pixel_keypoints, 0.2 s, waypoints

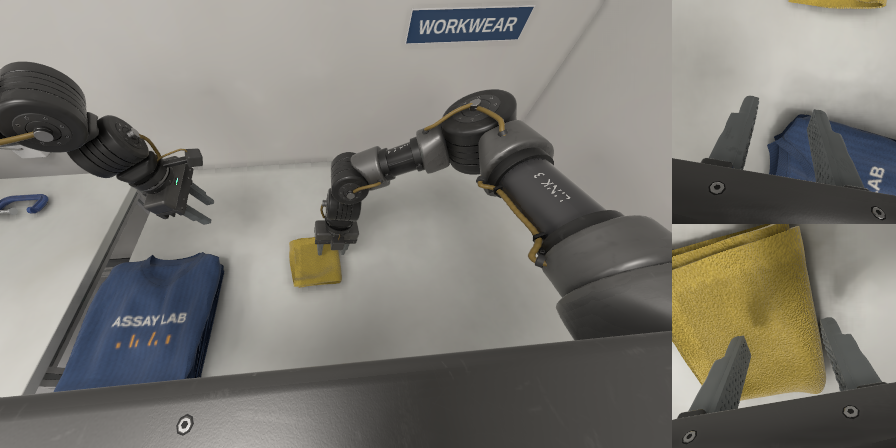R -13 78 725, -14 58 80, 98 -1 18, 58. L -298 -32 561, 25 41 88, 10 89 -45, 41. Base. Head -5 55. Camera 1454, 0 -57 -82

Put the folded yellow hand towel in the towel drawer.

R500513541483546536507545535 L324433499 B501500500 E501500
